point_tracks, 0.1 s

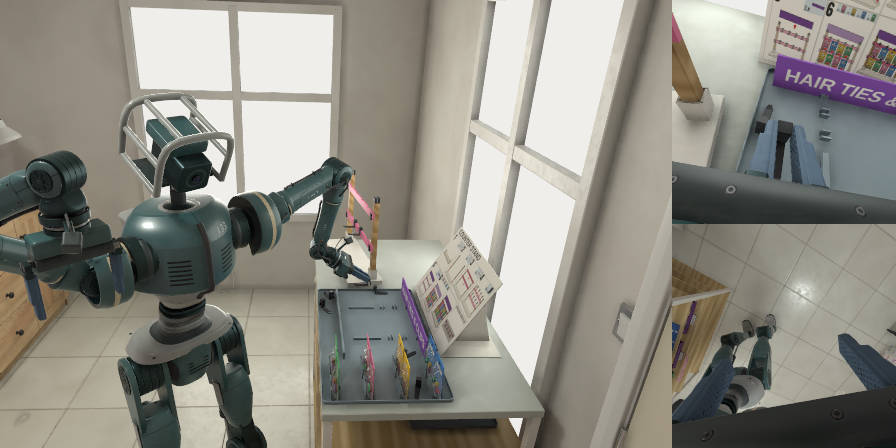R -416 120 778, -3 93 38, -70 25 -67, 110. L 107 194 1739, 81 51 28, 7 39 -92, 15. Base. Camera 933, 3 -92 -38
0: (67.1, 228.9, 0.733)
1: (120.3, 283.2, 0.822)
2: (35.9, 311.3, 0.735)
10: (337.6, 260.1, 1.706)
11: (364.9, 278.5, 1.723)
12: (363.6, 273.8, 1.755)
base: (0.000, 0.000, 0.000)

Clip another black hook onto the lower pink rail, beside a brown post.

0: (67.1, 228.9, 0.733)
1: (120.3, 283.1, 0.822)
2: (35.9, 311.2, 0.735)
10: (335.4, 247.1, 1.724)
11: (361.7, 264.8, 1.752)
12: (360.8, 262.3, 1.770)
